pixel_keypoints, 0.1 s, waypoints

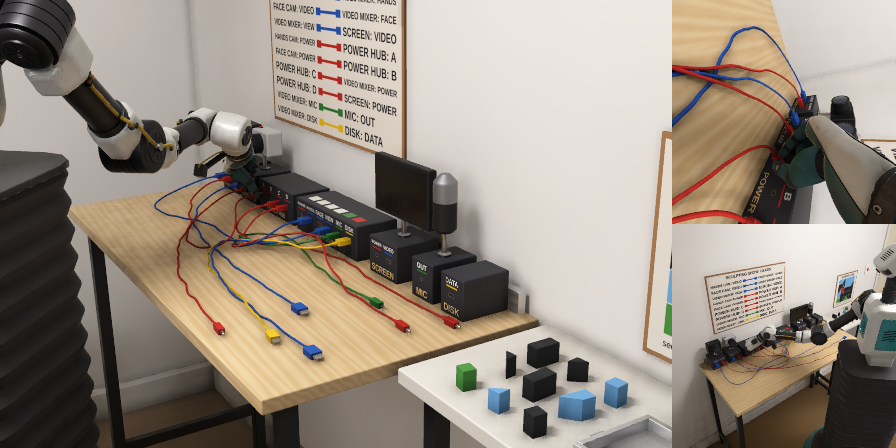R -188 -73 2028, 49 69 53, -53 -25 81, 0, tips 18 37 124, 16 57 124, 7 45 63, -10 43 56, -22 41 51. Base. Camera 600, -3 -95 -31

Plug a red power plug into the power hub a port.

R394393502425452502421449502t502529487i505474487m500500500r500500500l501499501 B500500499
